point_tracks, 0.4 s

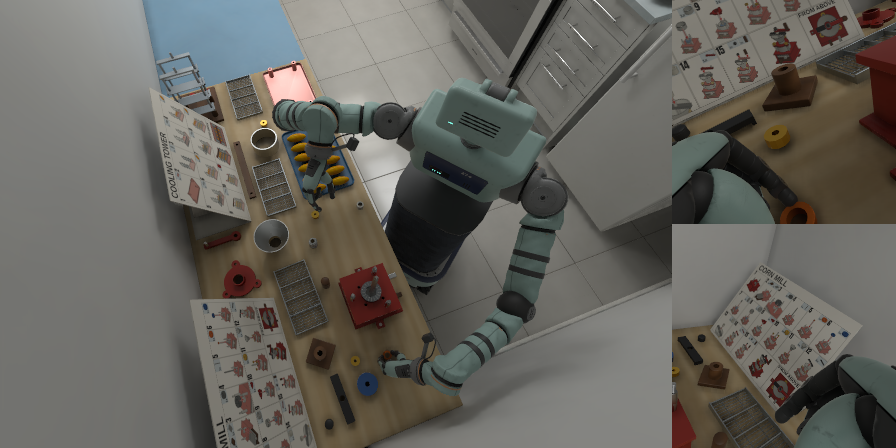R -27 -55 840, 34 63 69, -67 68 -29, 21, tips 12 16 105, 12 63 106, 5 36 62. L 146 375 961, -13 -1 99, 94 -33 12, 11, tips 13 -22 104, 13 -53 105, 5 -37 60. Base. Camera 1047, -3 -39 -92
0: (304.8, 164.4, 0.756)
1: (329.8, 195.4, 0.846)
2: (318.6, 206.2, 0.834)
3: (0.012, 0.016, 0.105)
4: (0.012, 0.063, 0.106)
5: (0.005, 0.036, 0.062)
10: (399.5, 373.9, 0.842)
11: (391.1, 352.7, 0.963)
12: (381.2, 356.8, 0.959)
13: (0.013, -0.022, 0.104)
14: (0.013, -0.053, 0.105)
15: (0.005, -0.037, 0.060)
base: (0.000, 0.000, 0.000)

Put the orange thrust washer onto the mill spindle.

0: (304.7, 164.6, 0.756)
1: (329.8, 195.5, 0.846)
2: (318.4, 206.5, 0.834)
3: (0.012, 0.015, 0.104)
5: (0.005, 0.037, 0.062)
10: (402.7, 366.6, 0.805)
11: (390.1, 346.7, 0.925)
12: (383.7, 350.0, 0.922)
13: (0.013, -0.028, 0.103)
14: (0.013, -0.049, 0.104)
15: (0.005, -0.037, 0.056)
